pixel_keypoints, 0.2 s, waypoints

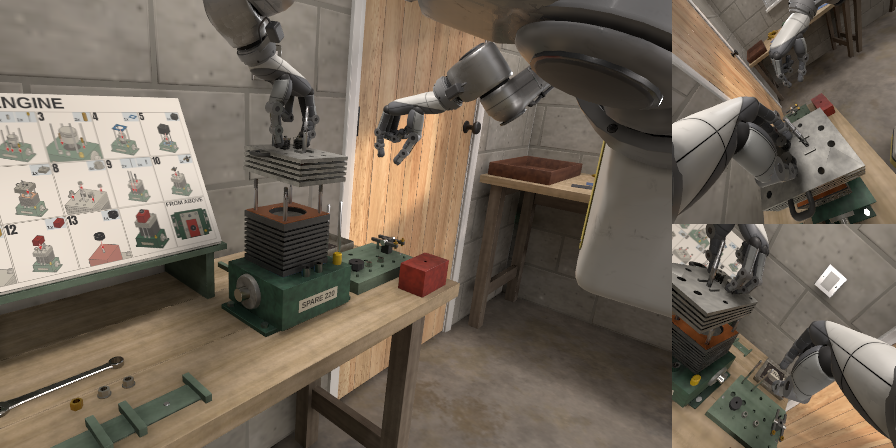R 111 -143 900, -27 87 41, -79 -45 42, 10, tips 15 32 134, 16 70 135, 7 47 80, -11 43 71. L -79 -154 795, -2 97 26, -64 19 -75, 40, tips 14 -21 134, 27 -75 135, 5 -79 136, -11 -46 60. Base. Camera 422, 6 -95 -29

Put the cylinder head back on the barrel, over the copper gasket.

R573308499558398501549391498t500500500i500500500m500500500r500500500 L455264498447371505465369491t504459486i496519494m501522491r500500500 B500500500
